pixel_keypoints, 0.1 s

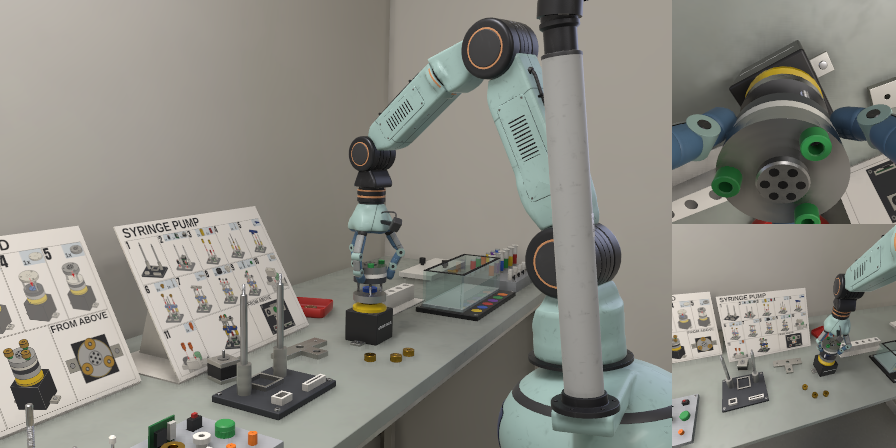R 72 104 1448, -1 99 14, -100 -1 -2, 64, tips 0 -40 146, 35 20 146, -34 20 146. Base. Camera 1340, 1 -99 -13

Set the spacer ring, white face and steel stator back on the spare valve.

R534491500548575500516574500t500515496i481489494m520490494 B500500500
